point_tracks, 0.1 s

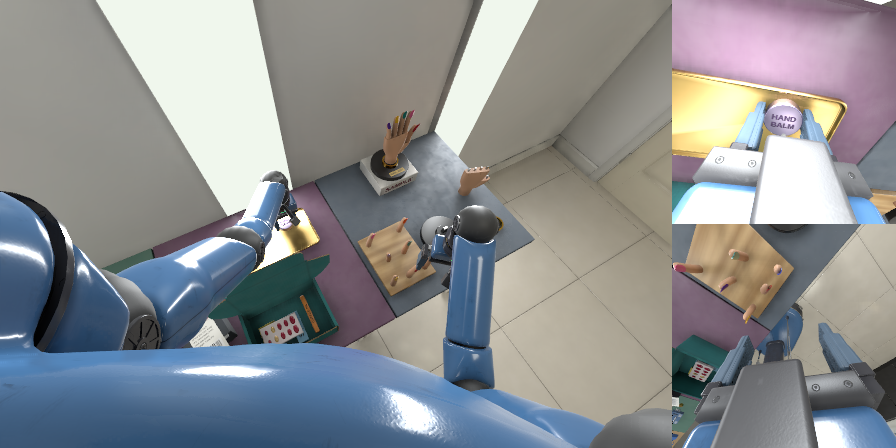R 263 110 775, 0 48 87, 97 20 -11, 94. L -176 -5 1060, -1 49 87, 89 -40 23, 51. Base. Camera 942, 0 -48 -88
0: (455.8, 246.9, 0.670)
1: (416.7, 261.9, 0.781)
2: (462.5, 271.6, 0.768)
10: (278.7, 202.6, 0.955)
11: (293.5, 217.5, 1.068)
12: (274.5, 225.7, 1.052)
base: (0.000, 0.000, 0.000)

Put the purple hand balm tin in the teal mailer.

0: (455.7, 246.8, 0.670)
1: (416.7, 261.8, 0.781)
2: (462.4, 271.5, 0.769)
10: (278.5, 201.6, 0.951)
11: (293.1, 216.7, 1.064)
12: (274.5, 224.8, 1.048)
